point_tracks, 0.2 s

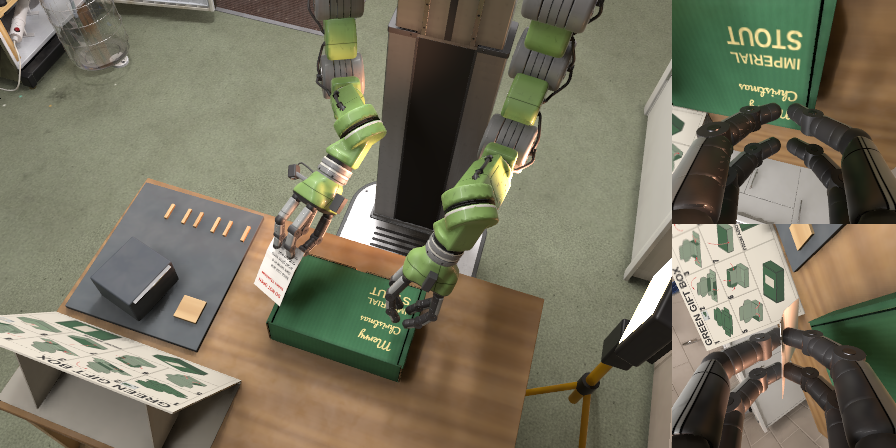R -89 44 1123, -52 85 10, 48 20 86, 0, tips 18 -6 146, 18 5 145, -18 5 145, -18 -6 146. L 123 159 1109, -34 73 59, 90 43 -1, 4, tips 19 10 147, 18 -10 147, -18 -10 147, -18 11 147. Base. Camera 1910, -1 -56 -83
0: (320.8, 190.8, 1.111)
1: (283.4, 246.0, 1.114)
2: (289.4, 247.8, 1.131)
3: (0.018, -0.006, 0.146)
4: (0.018, 0.005, 0.145)
5: (-0.018, 0.005, 0.145)
6: (-0.018, -0.006, 0.146)
10: (432.2, 265.6, 1.038)
11: (409.3, 314.3, 1.109)
12: (397.1, 308.5, 1.109)
13: (0.019, 0.010, 0.147)
14: (0.018, -0.010, 0.147)
15: (-0.018, -0.010, 0.147)
16: (-0.018, 0.011, 0.147)
base: (0.000, 0.000, 0.000)

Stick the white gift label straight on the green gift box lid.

0: (344.7, 190.8, 1.128)
1: (315.7, 249.7, 1.113)
2: (319.3, 251.3, 1.131)
3: (0.018, 0.011, 0.136)
4: (0.018, -0.014, 0.135)
5: (-0.018, -0.013, 0.135)
6: (-0.018, 0.015, 0.134)
10: (432.2, 265.6, 1.037)
11: (409.4, 314.3, 1.109)
12: (397.1, 308.4, 1.109)
16: (-0.018, 0.010, 0.147)
